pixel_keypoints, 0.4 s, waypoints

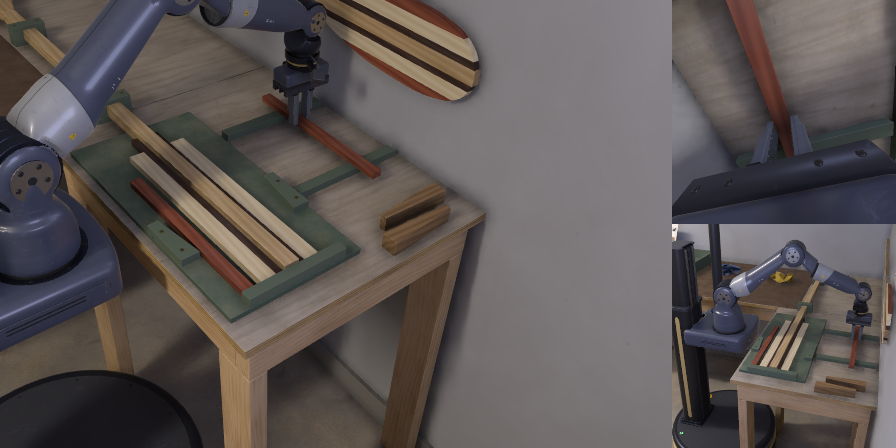R -78 -229 1498, -7 77 64, -76 37 -53, 21. Base. Camera 1670, 7 -77 -64

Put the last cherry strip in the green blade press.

R459248472461325470453329477 B500500500
